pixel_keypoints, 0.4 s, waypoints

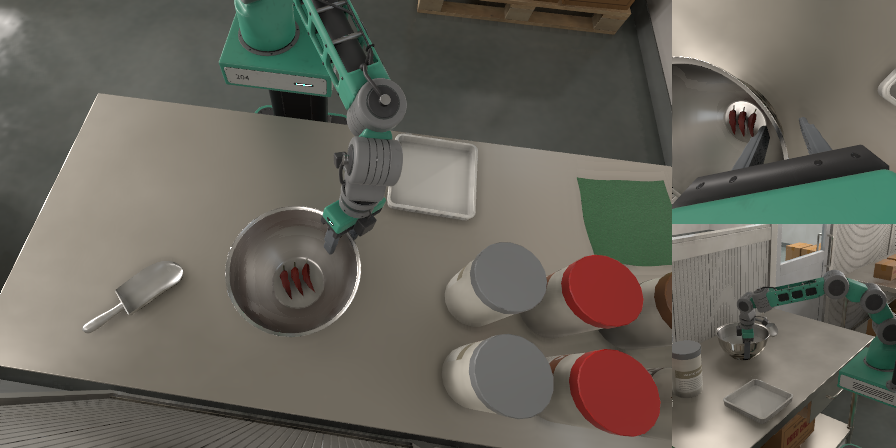R 11 33 804, -18 49 85, 78 -46 42, 52. Camera 836, 1 -38 -92

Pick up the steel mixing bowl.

R516478500499527512509517489
